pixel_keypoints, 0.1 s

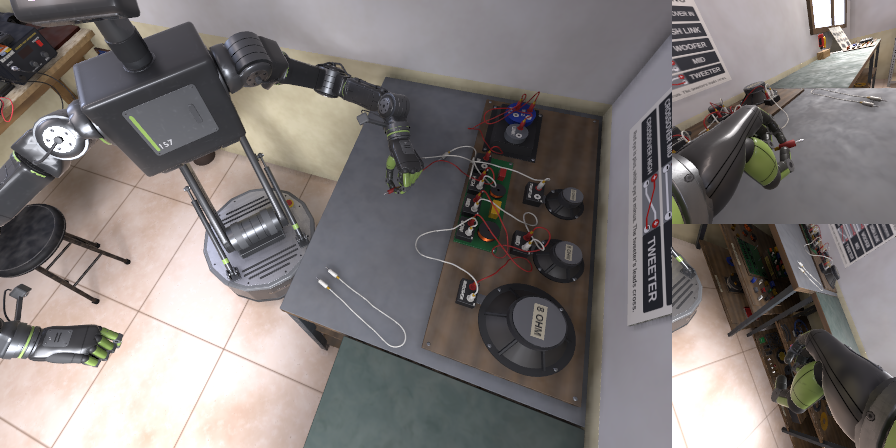R -517 286 752, 14 64 76, 97 -24 3, 11, tips 18 28 107, 18 65 107, 7 44 74, -10 40 66, -22 39 59. L 156 -83 884, -14 84 52, -44 -52 73, 0, tips 18 -35 106, 19 -55 108, 7 -44 65, -9 -40 58, -21 -40 53. Base. Camera 807, -9 -46 -88

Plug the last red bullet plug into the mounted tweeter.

R232656500264691500280685500t500500500i500500500m500500499r500500500l501500500 L582389441574455446579460444t501492496i502507496m500500499r499500499l500499499 B500500500
